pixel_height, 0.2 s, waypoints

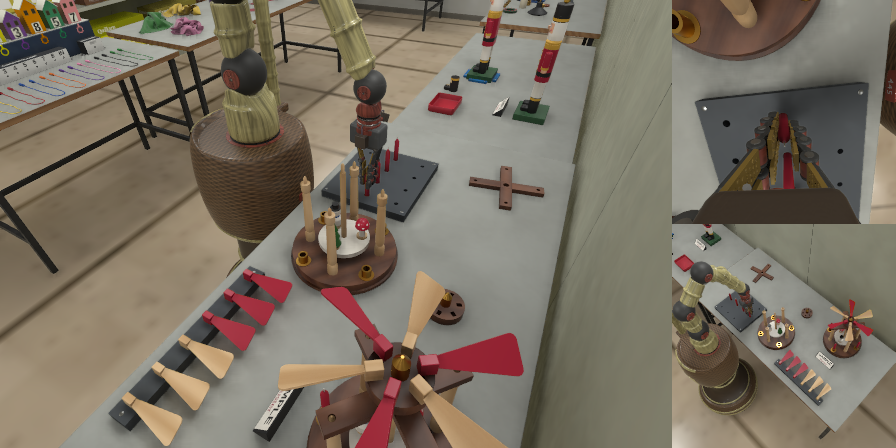R 72 669 953, 0 100 0, -84 0 54, 12. Base. Camera 726, -2 66 75, 100 3 0

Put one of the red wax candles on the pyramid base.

R366174072500501500488 B501501500
